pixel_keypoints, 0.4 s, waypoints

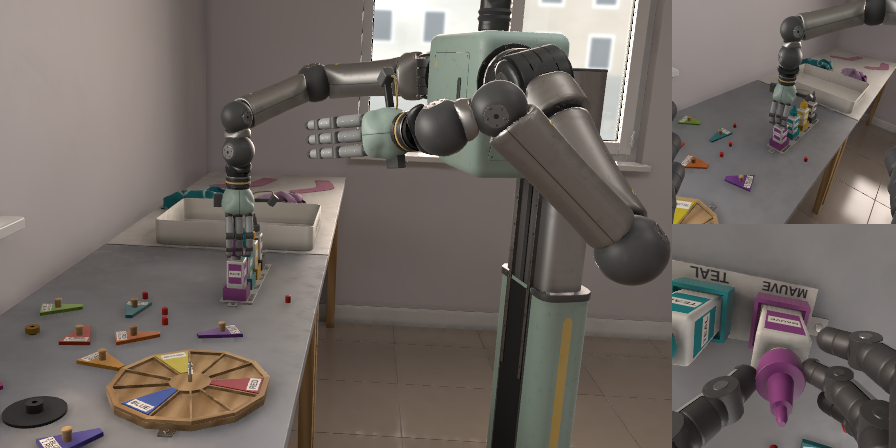R -238 55 1690, -4 97 23, 22 24 -95, 26, tips 0 -25 145, 23 29 146, 0 18 150, -23 29 147. L 29 -144 1154, -50 -6 86, 86 -12 50, 126, tips 0 76 145, 23 -74 147, 0 -74 147, -23 -74 147. Base. Camera 585, 4 -97 -23

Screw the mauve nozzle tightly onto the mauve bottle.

R400461500405532494395535506t500512496i500499500m500484495r500500500 L558363500 B500500500
